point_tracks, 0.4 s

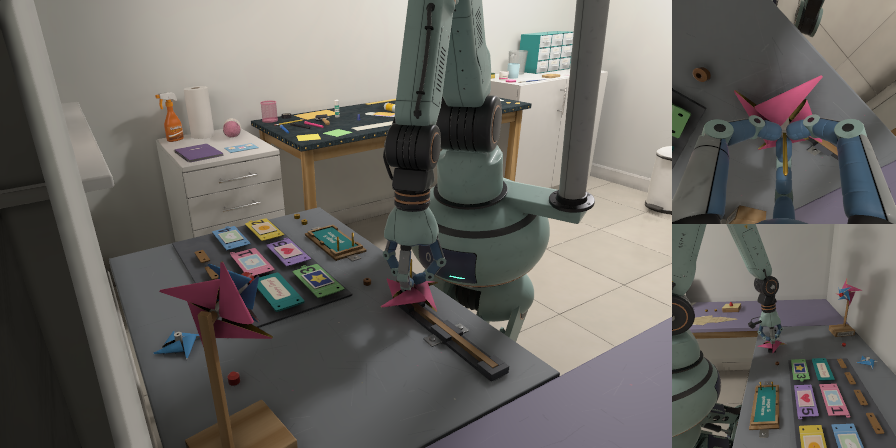R 134 108 895, 3 93 36, 63 26 -74, 7, tips 0 -12 132, 11 6 132, -9 5 131. Base. Camera 1301, -4 -91 -41
0: (410.6, 221.0, 0.852)
1: (403.8, 280.7, 0.905)
2: (414.8, 285.9, 0.885)
3: (0.000, -0.012, 0.132)
4: (0.011, 0.006, 0.132)
5: (-0.009, 0.005, 0.131)
base: (0.000, 0.000, 0.000)

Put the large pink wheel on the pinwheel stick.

0: (410.9, 208.1, 0.842)
1: (399.3, 267.0, 0.904)
2: (420.0, 276.3, 0.868)
3: (0.000, -0.024, 0.133)
4: (0.021, 0.012, 0.133)
5: (-0.020, 0.012, 0.132)
